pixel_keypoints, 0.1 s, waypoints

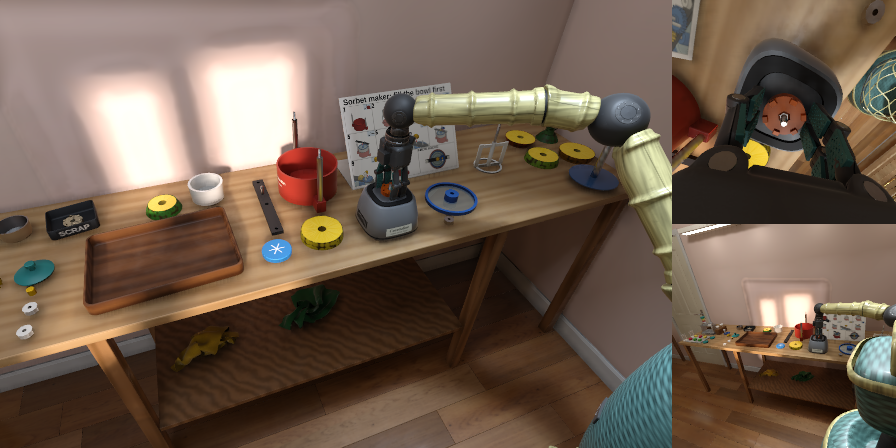R 156 -107 1185, -3 76 64, 52 56 -64, 59. Base. Camera 816, 2 -76 -65

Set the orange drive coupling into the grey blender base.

R558389500544432503562455498 B500500500
